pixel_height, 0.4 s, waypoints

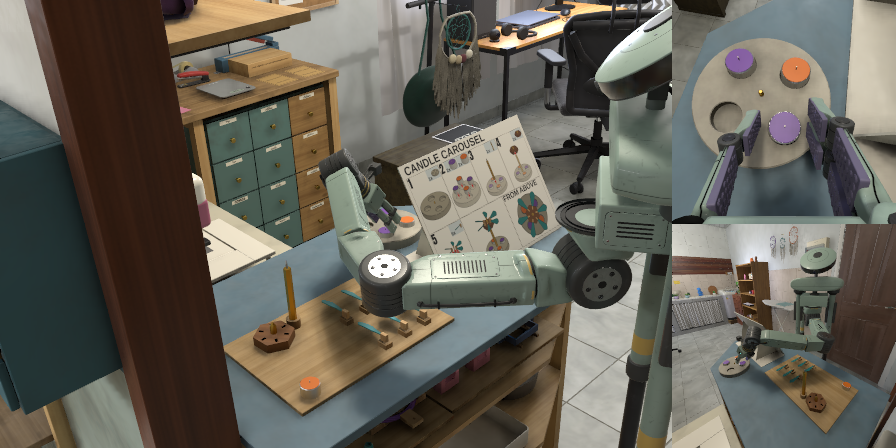R 56 813 1562, 39 79 48, 78 -1 -62, 47. Base. Camera 883, -3 46 89, 100 7 0

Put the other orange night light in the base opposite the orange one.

R373219093500469501503 B500500500
